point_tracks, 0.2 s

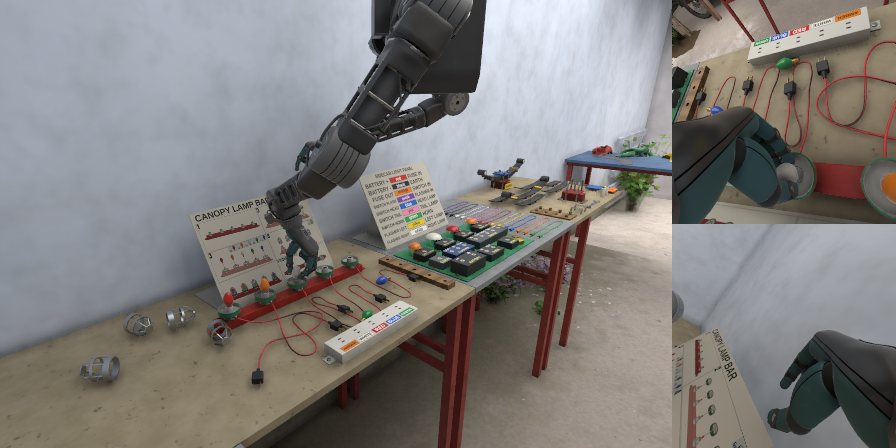R -110 -180 1341, -55 82 15, -80 -47 -36, 16, tips 15 25 125, 15 69 126, 7 44 74, -10 40 66. L -115 139 1164, -30 87 38, -93 -37 10, 18, tips 14 -29 125, 24 -62 126, 5 -62 125, -10 -43 55. Base. Camera 588, -2 -95 -32
0: (321.9, 139.2, 1.323)
1: (307.0, 172.4, 1.347)
2: (298.0, 166.8, 1.334)
3: (0.015, 0.025, 0.125)
4: (0.015, 0.069, 0.126)
5: (0.007, 0.044, 0.074)
6: (-0.010, 0.040, 0.066)
10: (307.1, 235.4, 1.118)
11: (289.8, 268.2, 1.166)
12: (301.6, 273.0, 1.162)
13: (0.014, -0.029, 0.125)
14: (0.024, -0.062, 0.126)
15: (0.005, -0.062, 0.125)
16: (-0.010, -0.043, 0.055)
base: (0.000, 0.000, 0.000)

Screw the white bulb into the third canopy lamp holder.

0: (322.1, 139.4, 1.322)
1: (307.2, 172.6, 1.347)
2: (298.3, 167.0, 1.333)
3: (0.015, 0.024, 0.124)
4: (0.015, 0.068, 0.125)
10: (304.4, 237.9, 1.100)
11: (293.7, 269.0, 1.166)
12: (299.1, 273.3, 1.155)
13: (0.018, -0.051, 0.117)
14: (0.022, -0.053, 0.123)
15: (0.005, -0.054, 0.121)
16: (-0.010, -0.042, 0.056)
